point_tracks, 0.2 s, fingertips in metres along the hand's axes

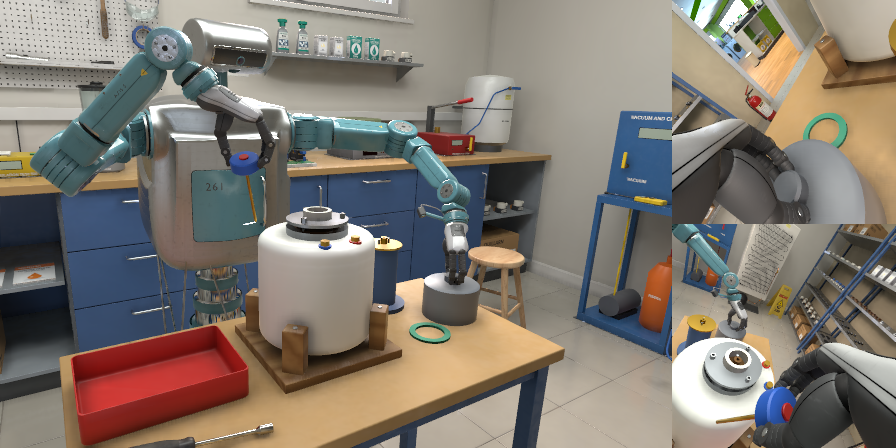R -167 -119 877, 2 91 42, 100 0 -4, 42, tips 19 17 125, 23 73 125, 5 75 125. L 298 136 1226, -3 97 26, -2 -26 97, 35, tips 14 -18 124, 21 -68 126, 2 -68 126. Base. Camera 1243, 3 -97 -26
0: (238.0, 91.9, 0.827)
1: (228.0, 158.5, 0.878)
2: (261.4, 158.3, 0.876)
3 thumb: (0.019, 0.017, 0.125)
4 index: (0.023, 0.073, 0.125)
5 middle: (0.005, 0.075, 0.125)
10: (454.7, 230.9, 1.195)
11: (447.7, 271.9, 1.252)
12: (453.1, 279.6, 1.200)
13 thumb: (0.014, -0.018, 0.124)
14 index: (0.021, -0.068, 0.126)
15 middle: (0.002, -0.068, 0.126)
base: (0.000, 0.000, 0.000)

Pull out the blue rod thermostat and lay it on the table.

0: (217.4, 119.8, 0.832)
1: (218.7, 181.0, 0.899)
2: (242.4, 181.4, 0.889)
3 thumb: (0.022, 0.072, 0.098)
4 index: (0.020, 0.037, 0.110)
5 middle: (0.005, 0.053, 0.118)
10: (454.7, 231.6, 1.196)
11: (447.5, 272.3, 1.255)
12: (453.0, 280.3, 1.200)
13 thumb: (0.013, -0.019, 0.123)
14 index: (0.021, -0.070, 0.126)
15 middle: (0.002, -0.071, 0.126)
